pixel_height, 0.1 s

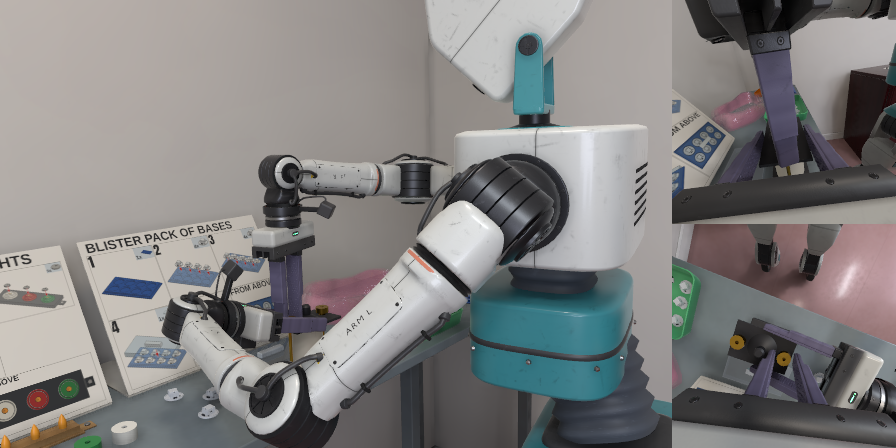R -98 313 997, 0 100 0, -50 1 -87, 33. L -73 332 1025, 65 26 72, 74 0 -67, 72. Base. Camera 439, -1 15 99, 100 4 0

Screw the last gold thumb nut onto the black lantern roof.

R288315126500447500500 L303319107500500500490 B500500500
